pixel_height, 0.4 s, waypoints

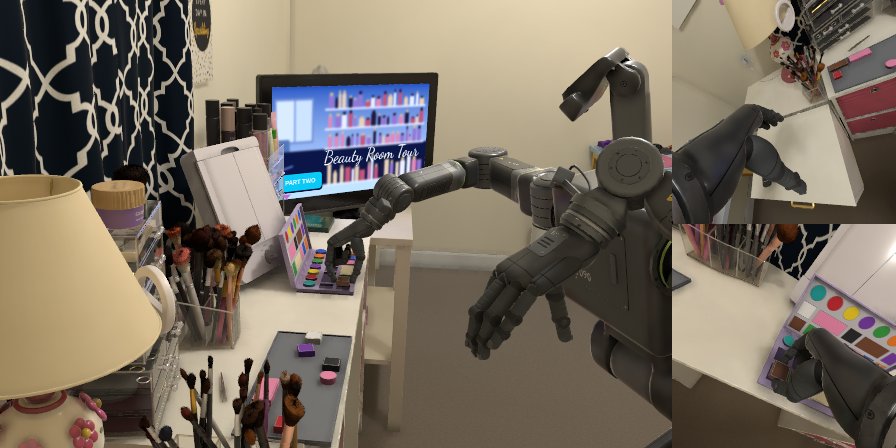R 29 536 1432, -2 98 -20, -100 0 10, 15, tips 15 26 124, 15 66 125, 7 45 64, -10 42 58, -22 41 52. L 226 341 726, 0 100 0, 97 0 24, 96, tips 15 12 123, 21 -106 124, 4 -106 125, -13 -107 122, -28 -104 102. Camera 568, 1 28 96, 100 -3 0

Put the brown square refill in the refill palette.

R342279026500500500485t501506499i501494499m500500501r500500500l501499501 L520336228500500500500
